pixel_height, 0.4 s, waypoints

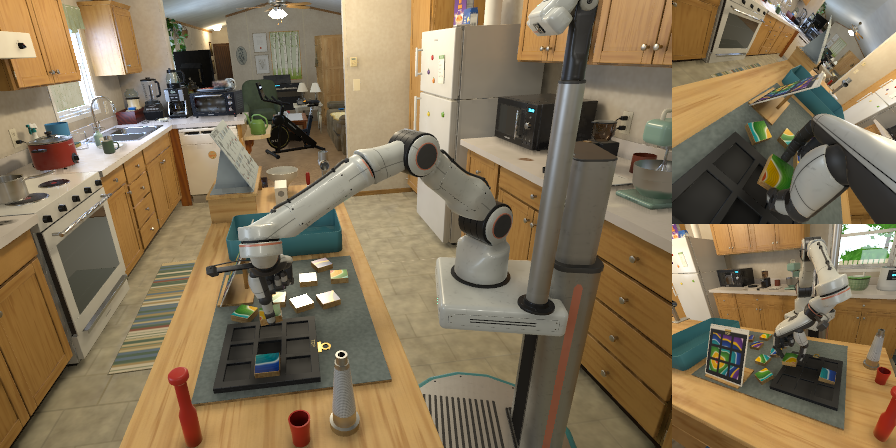R -199 612 914, 8 100 3, -20 -1 98, 32, tips 22 30 176, 21 102 178, 9 64 89, -15 61 79, -31 59 72. Base. Camera 694, -2 38 92, 100 5 0

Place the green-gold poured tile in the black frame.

R268317061499511499485t501512498i501489498m500500500r500501500l501499501 B499500500
